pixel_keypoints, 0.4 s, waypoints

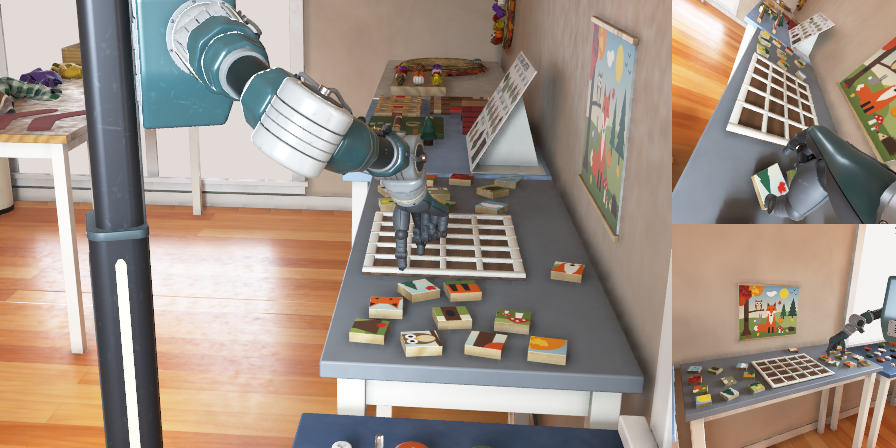R 130 53 1518, 0 95 31, 47 -27 84, 41, tips 15 8 124, 15 85 125, 6 44 74, -10 41 66, -21 39 59. Base. Camera 589, 0 -95 -31

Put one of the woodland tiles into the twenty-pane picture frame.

R584446500582557495582538503t500500500i500500500m501500500r500500500l499500500 B500500500
